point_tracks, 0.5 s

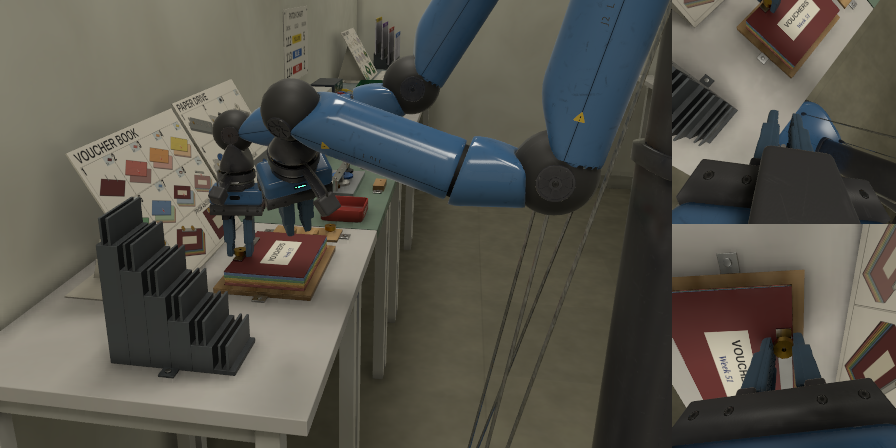R -179 46 1276, 0 94 34, -100 -1 5, 24. L -58 -3 1008, -2 62 79, 93 -27 23, 16. Base. Camera 533, 0 -94 -34
0: (236.0, 186.1, 1.235)
1: (251.1, 247.6, 1.275)
2: (227.8, 247.2, 1.277)
10: (293.1, 166.0, 0.914)
11: (307.0, 217.8, 1.012)
12: (284.3, 224.3, 1.004)
base: (0.000, 0.000, 0.000)

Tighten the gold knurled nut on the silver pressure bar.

0: (235.9, 186.2, 1.235)
1: (242.1, 250.7, 1.261)
2: (236.8, 244.2, 1.291)
